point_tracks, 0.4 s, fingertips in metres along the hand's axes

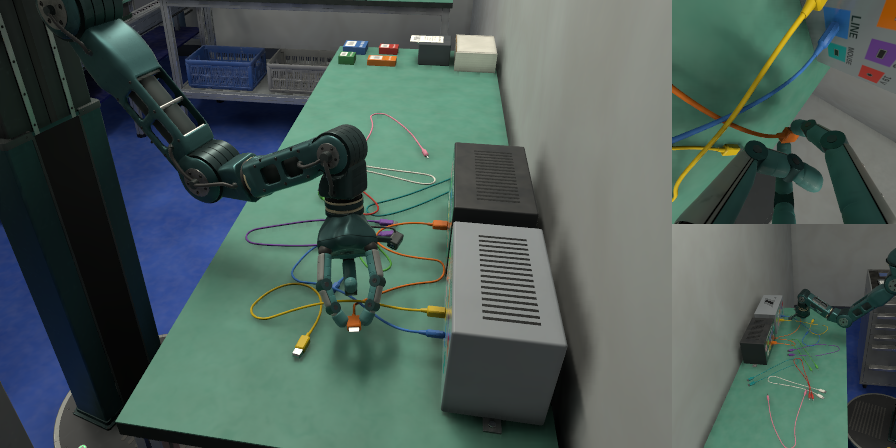R 25 132 822, 7 95 -31, -3 -31 -95, 27, tips 0 29 106, 16 9 157, -15 9 156. Base. Camera 1488, -1 -83 -56
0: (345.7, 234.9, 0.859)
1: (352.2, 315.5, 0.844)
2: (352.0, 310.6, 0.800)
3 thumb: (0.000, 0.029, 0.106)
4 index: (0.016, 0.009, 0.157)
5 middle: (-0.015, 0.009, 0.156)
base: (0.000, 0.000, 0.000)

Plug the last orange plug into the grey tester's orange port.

0: (325.1, 223.6, 0.845)
1: (362.2, 295.8, 0.826)
2: (368.7, 288.6, 0.798)
4 index: (0.002, 0.001, 0.150)
5 middle: (-0.001, 0.000, 0.150)
base: (0.000, 0.000, 0.001)
